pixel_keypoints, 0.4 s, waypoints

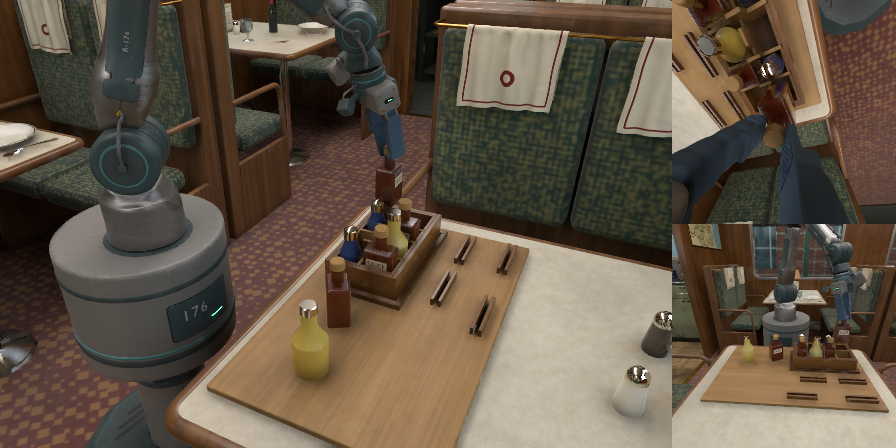R 102 -150 1081, 27 76 58, -43 -44 78, 24. Base. Camera 619, -1 -87 -50

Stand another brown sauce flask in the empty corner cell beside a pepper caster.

R537321508555405511545396505 B500500500
